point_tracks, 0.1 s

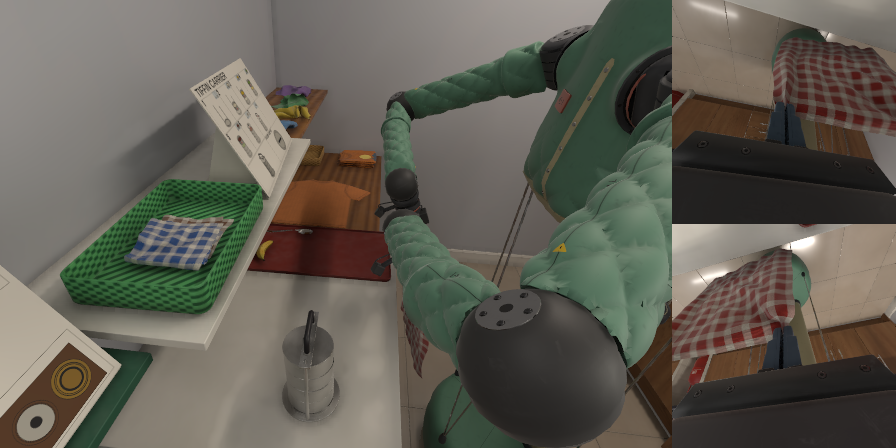R 246 63 1061, 34 81 48, 11 -54 84, 2. L 220 178 880, 36 80 48, 11 -54 83, 2. Base. Camera 827, 2 -84 -54
0: (408.5, 210.7, 1.004)
1: (418.9, 246.7, 1.052)
2: (418.3, 242.2, 1.071)
10: (412.5, 258.9, 0.823)
11: (424.7, 292.9, 0.889)
12: (425.5, 299.3, 0.871)
base: (0.000, 0.000, 0.000)

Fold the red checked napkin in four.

0: (398.9, 214.4, 1.014)
1: (407.2, 250.4, 1.064)
2: (406.8, 245.6, 1.084)
10: (400.8, 262.7, 0.833)
11: (410.5, 296.5, 0.902)
12: (411.1, 303.2, 0.883)
